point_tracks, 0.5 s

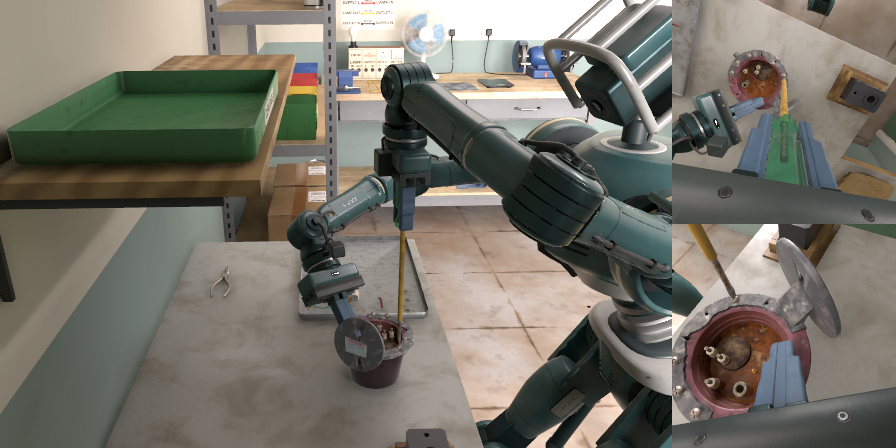R 29 193 1082, 40 87 -28, -77 16 -61, 0. L 105 -8 959, 1 92 40, 18 39 -90, 23. Base. Camera 703, -1 -92 -39
0: (324.7, 271.6, 1.116)
1: (355.9, 330.6, 1.088)
2: (347.3, 333.6, 1.076)
10: (404.5, 143.7, 0.911)
11: (405.9, 223.1, 0.939)
12: (398.3, 212.5, 0.978)
base: (0.000, 0.000, 0.000)

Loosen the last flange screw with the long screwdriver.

0: (324.5, 274.0, 1.118)
1: (355.6, 333.0, 1.092)
2: (347.1, 336.1, 1.080)
10: (403.8, 148.4, 0.913)
11: (404.9, 224.3, 0.952)
12: (398.3, 219.7, 0.969)
